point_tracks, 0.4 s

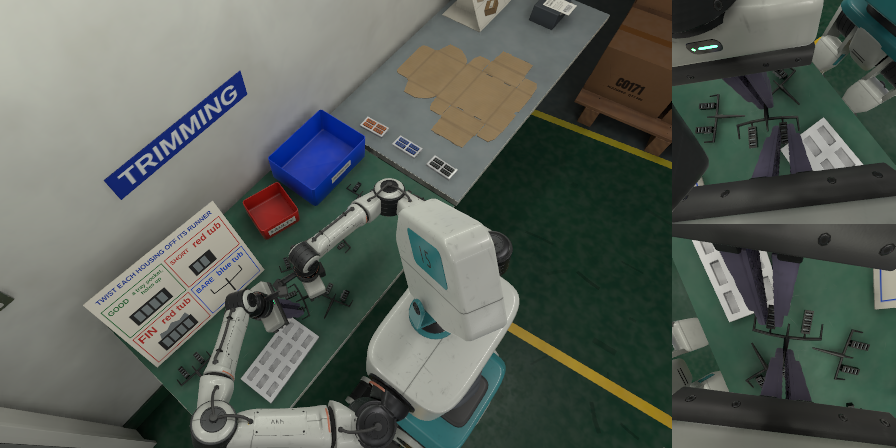R -69 207 1349, 4 48 88, -44 -78 45, 6. L -114 252 1318, 45 23 86, 45 78 -44, 13. Base. Camera 2141, -4 -47 -88
0: (308.2, 277.2, 1.243)
1: (313.8, 295.9, 1.343)
2: (310.2, 288.6, 1.354)
10: (272.5, 306.3, 1.215)
11: (298.2, 314.1, 1.311)
12: (293.6, 304.4, 1.326)
base: (0.000, 0.000, 0.000)

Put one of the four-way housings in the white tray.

0: (308.2, 277.2, 1.243)
1: (313.5, 295.1, 1.344)
2: (310.6, 289.3, 1.353)
10: (268.8, 298.6, 1.229)
11: (296.6, 311.0, 1.314)
12: (294.1, 305.7, 1.326)
